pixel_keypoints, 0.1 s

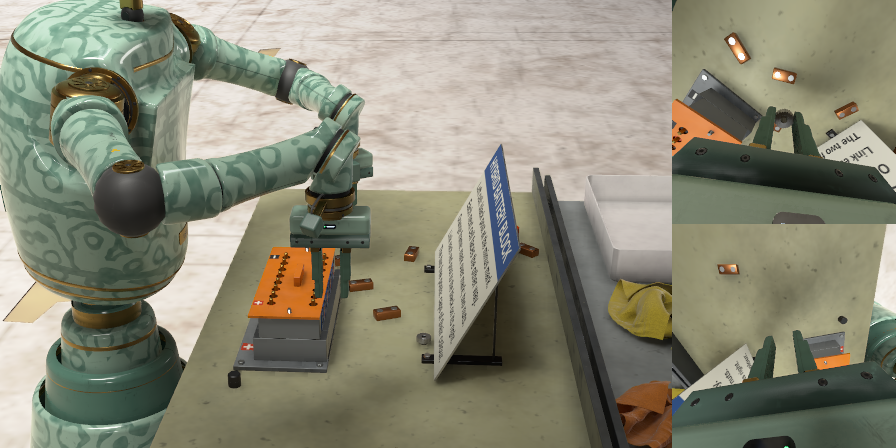R -6 93 1522, 2 92 39, -100 -1 6, 26. L 13 -20 2040, 1 93 37, 89 -18 41, 24. Base. Camera 875, -2 -93 -38

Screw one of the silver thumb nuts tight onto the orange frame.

R493479500 L497400486502487485494491488 B500500500
